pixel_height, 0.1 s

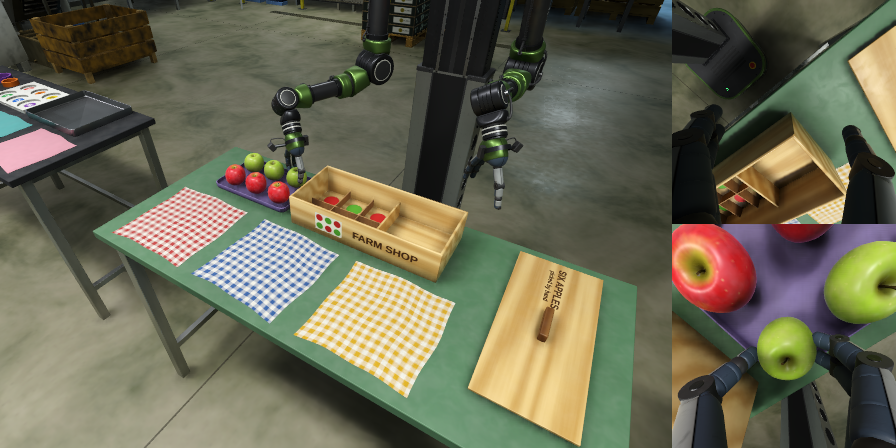R -133 715 1126, 0 100 0, -39 0 92, 57, tips 0 -35 145, 12 37 146, -12 40 146. L 403 613 892, 0 100 0, 24 0 -97, 126, tips 0 75 145, 12 -74 147, -12 -74 147. Base. Camera 772, 0 64 77, 100 0 0

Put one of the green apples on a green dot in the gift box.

R295167079500499500485t500513498i500488498m500489499 L482187158 B500500500
